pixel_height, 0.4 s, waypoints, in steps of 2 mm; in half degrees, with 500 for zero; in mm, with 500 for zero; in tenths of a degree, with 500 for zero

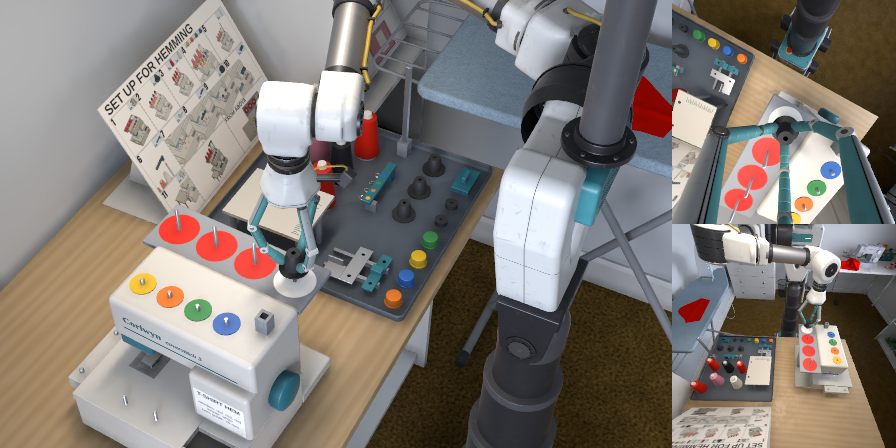R -66 1178 1052, 1 100 1, -50 1 -86, 22, tips 0 -16 199, 16 9 199, -15 10 199. Base. Camera 2243, 0 72 69, 100 0 0

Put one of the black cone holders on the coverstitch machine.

R295270516499500501485t500508498i486494495m513491495 B500501500
